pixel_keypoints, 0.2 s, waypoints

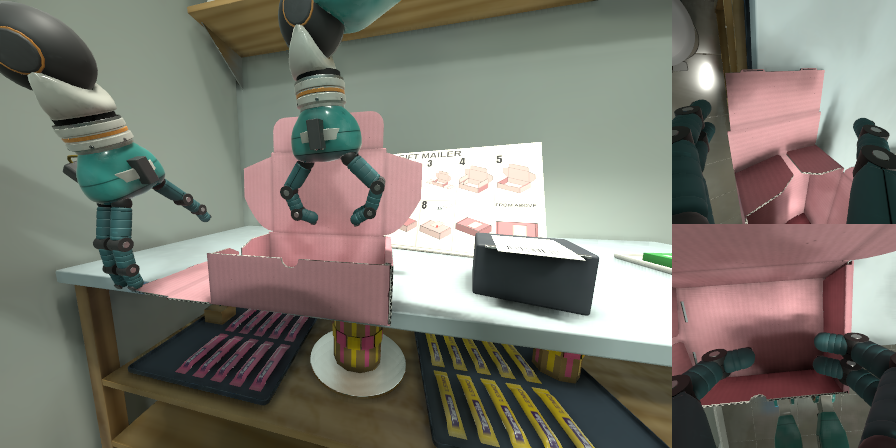R -2 -2 322, 11 94 32, 97 -2 -25, 49, tips 0 -34 131, 12 33 132, -12 33 132. L -258 27 350, 10 81 58, 21 -58 78, 126, tips 0 76 145, 12 -75 146, -12 -75 146. Base. Head 14 8. Camera 946, 0 -99 -14

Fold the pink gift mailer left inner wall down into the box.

R488363500476497498520495502t500500500i500500500m500500500 L286417503367487501292580501t500498500i500502500m500500500 B500500499 E502501
